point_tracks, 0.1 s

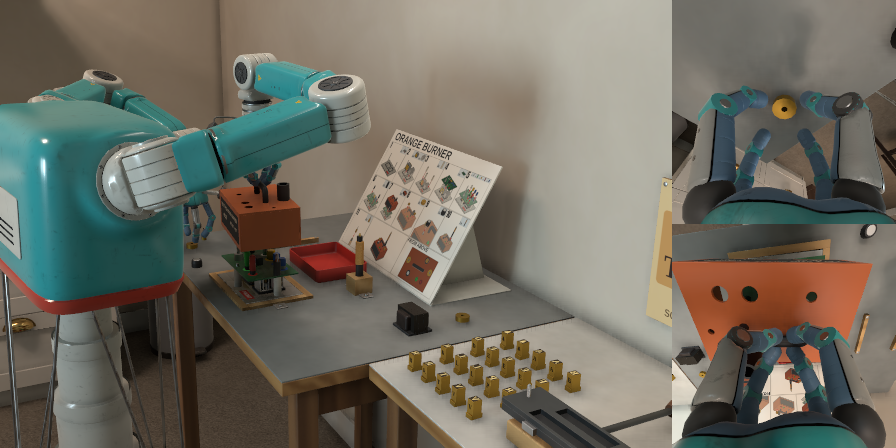R -153 -88 1664, 0 95 30, 43 -27 86, 10, tips 0 -11 122, 13 0 122, 0 12 122, -13 0 122. L -336 24 1948, 0 96 30, 43 27 -86, 45, tips 0 29 123, 29 0 123, 0 -30 123, -29 0 123. Base. Camera 638, 0 -95 -30
0: (256.7, 118.9, 1.629)
1: (254.3, 180.4, 1.651)
2: (262.0, 177.1, 1.678)
3: (0.000, -0.011, 0.122)
4: (0.013, 0.000, 0.122)
5: (0.000, 0.012, 0.122)
6: (-0.013, 0.000, 0.122)
10: (188.0, 183.4, 1.913)
11: (194.7, 237.3, 1.920)
12: (186.7, 229.5, 1.976)
13: (0.000, 0.029, 0.123)
14: (0.029, 0.000, 0.123)
15: (0.000, -0.030, 0.123)
16: (-0.029, 0.000, 0.123)
base: (0.000, 0.000, 0.000)

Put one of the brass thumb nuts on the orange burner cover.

0: (254.8, 123.4, 1.637)
1: (254.1, 184.0, 1.663)
2: (258.4, 181.7, 1.681)
3: (0.000, 0.009, 0.109)
4: (-0.021, 0.002, 0.093)
5: (0.000, -0.021, 0.095)
6: (0.021, 0.002, 0.090)
10: (187.9, 183.4, 1.913)
11: (194.6, 237.3, 1.920)
12: (186.6, 229.5, 1.976)
16: (-0.030, 0.000, 0.123)
